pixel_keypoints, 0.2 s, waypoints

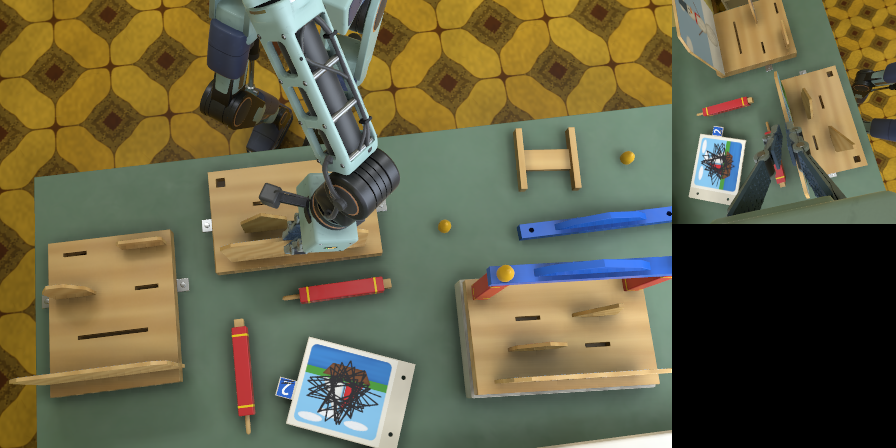R -64 25 1027, -34 26 90, -12 -96 23, 10. Camera 1194, 0 -25 -97

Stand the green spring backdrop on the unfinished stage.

R463513509463555515461523516
